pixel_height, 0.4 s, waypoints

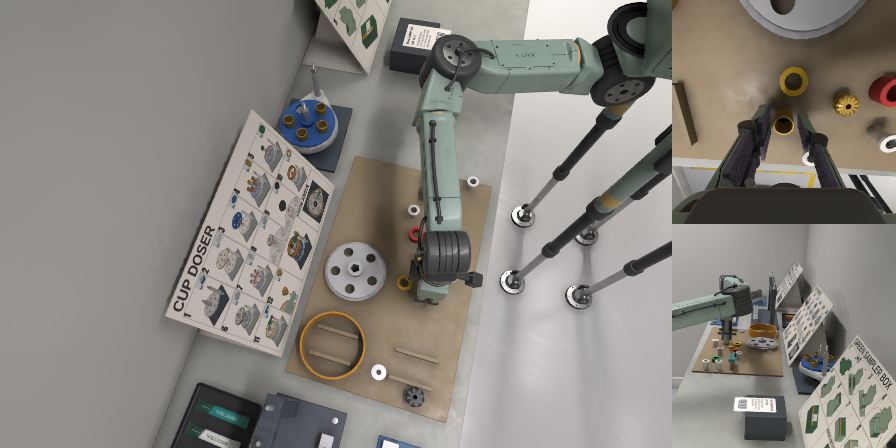R 130 922 227, 0 100 0, 21 0 98, 35. Base. Camera 961, -6 92 38, 100 7 0

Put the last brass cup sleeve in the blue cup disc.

R426288039500500500481 B500500500
